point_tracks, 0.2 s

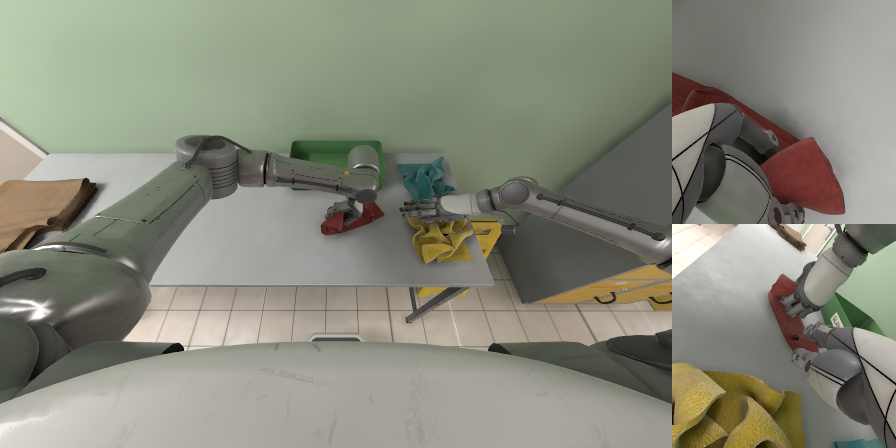R 312 8 711, -13 50 85, -95 -30 4, 39, tips 30 105 101, 29 155 105, 4 165 110, -19 157 106. L -12 -20 740, -74 34 57, -67 -41 -62, 20, tips 16 -34 134, 25 -69 135, 7 -71 136, -12 -68 132. Base. Head 0 57. Camera 1454, 0 -54 -84
0: (455.4, 203.7, 0.608)
1: (442.3, 228.3, 0.710)
2: (424.2, 222.7, 0.712)
3: (0.030, 0.105, 0.101)
4: (0.029, 0.155, 0.105)
5: (0.004, 0.165, 0.110)
6: (-0.019, 0.157, 0.106)
10: (360.9, 202.7, 0.671)
11: (327.3, 214.4, 0.728)
12: (335.4, 219.6, 0.752)
13: (0.016, -0.034, 0.134)
14: (0.025, -0.069, 0.135)
15: (0.007, -0.071, 0.136)
16: (-0.012, -0.068, 0.132)
base: (0.000, 0.000, 0.000)
head: (0.001, 0.999)

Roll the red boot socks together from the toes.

0: (455.3, 203.7, 0.608)
1: (442.1, 228.3, 0.710)
2: (424.2, 222.7, 0.712)
3: (0.030, 0.104, 0.102)
5: (0.004, 0.165, 0.111)
10: (359.0, 200.3, 0.664)
11: (323.8, 212.5, 0.720)
12: (340.6, 221.0, 0.761)
13: (0.013, -0.014, 0.134)
14: (0.024, -0.087, 0.135)
15: (0.007, -0.086, 0.136)
16: (-0.012, -0.080, 0.131)
head: (0.002, 0.998)
